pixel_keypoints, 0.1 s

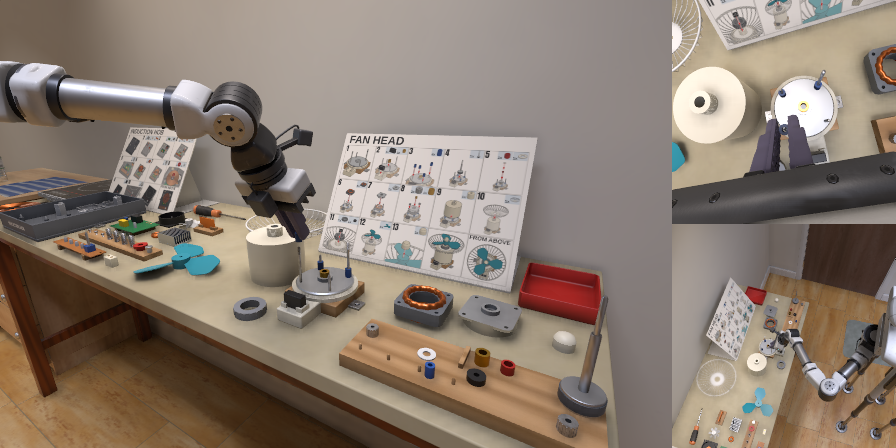R -65 11 618, 30 68 67, 84 15 -52, 11. Base. Camera 1140, -3 -95 -32

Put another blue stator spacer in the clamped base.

R432429502456509497466511506 B500500500
